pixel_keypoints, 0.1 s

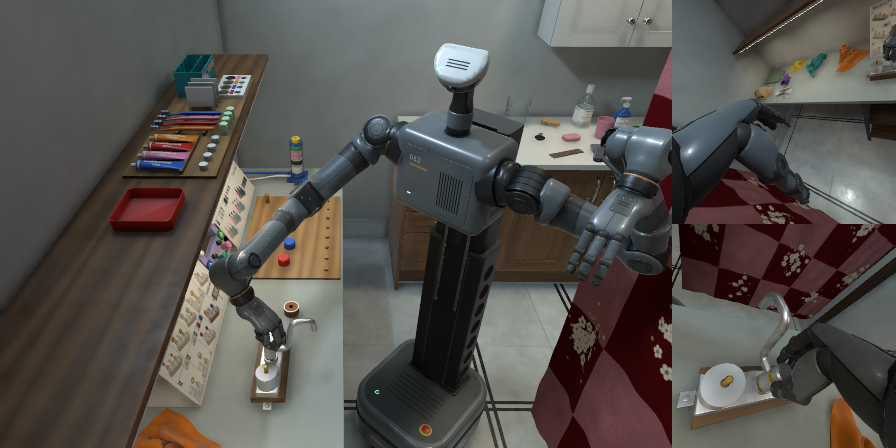R -177 304 1319, 0 80 59, 81 35 -47, 27, tips 17 24 123, 25 68 125, 6 69 125, -13 40 67. L 485 61 947, 0 80 60, 69 -43 58, 96, tips 17 13 122, 29 -106 123, 6 -107 125, -18 -107 121. Base. Camera 1158, 0 -80 -60

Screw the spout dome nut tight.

R429622499426666497438674502t500502499i500498499m500499499r500500500 L773469500 B500500500
